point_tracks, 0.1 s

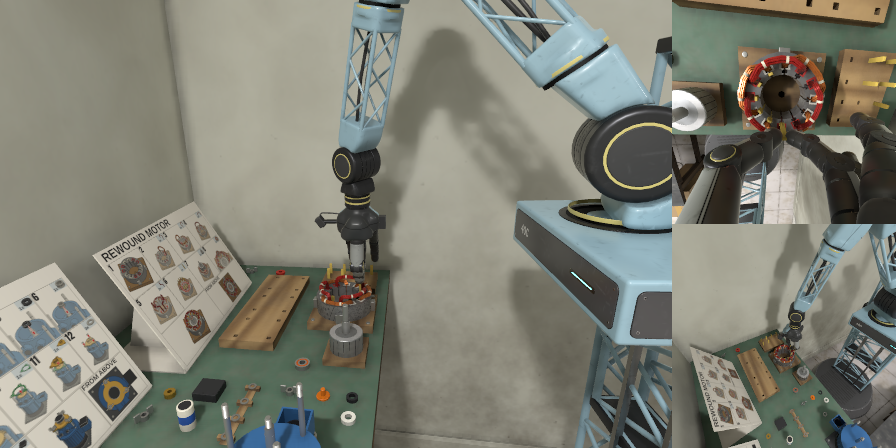R 60 120 981, 5 92 38, 16 -38 91, 2, tips 0 -14 175, 30 95 176, 0 12 177, -30 95 176. Base. Camera 1292, -4 -95 -30
0: (357.5, 226.8, 0.936)
1: (358.5, 273.4, 0.971)
2: (359.4, 269.0, 0.991)
3: (0.000, -0.014, 0.175)
4: (0.030, 0.095, 0.176)
5: (0.000, 0.012, 0.177)
6: (-0.030, 0.095, 0.176)
base: (0.000, 0.000, 0.000)

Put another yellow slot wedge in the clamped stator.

0: (357.5, 228.0, 0.937)
1: (358.5, 274.3, 0.973)
2: (359.4, 270.4, 0.991)
3: (0.000, -0.002, 0.170)
4: (0.030, 0.096, 0.176)
5: (0.000, -0.007, 0.168)
